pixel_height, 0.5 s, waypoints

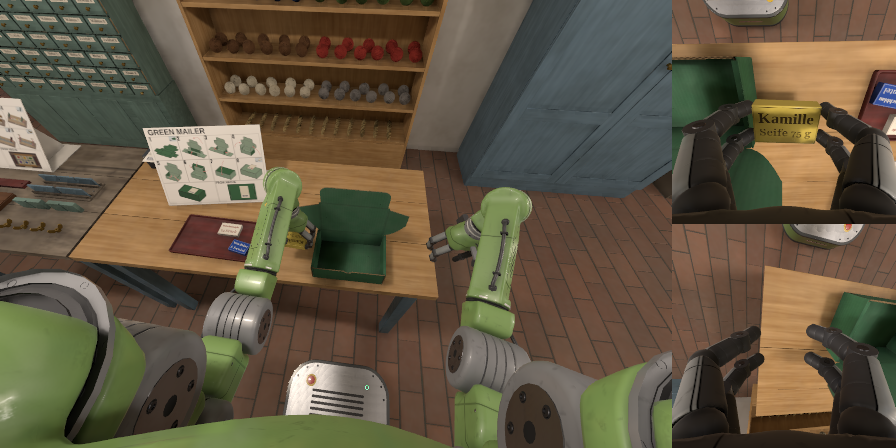R 317 650 343, -13 99 10, -99 -13 -7, 50, tips 18 -33 146, 18 33 147, -18 33 147, -18 -33 147. L -130 684 410, -1 100 0, -99 -1 15, 70, tips 18 46 147, 18 -41 146, -18 -41 146, -18 45 147. Base. Camera 809, 0 82 57, 100 0 0

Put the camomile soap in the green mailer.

R443252159500500500499i500500500m500500500r500501500 L344245106500496499485t500492500i500514498m500514498r500484498 B500500500
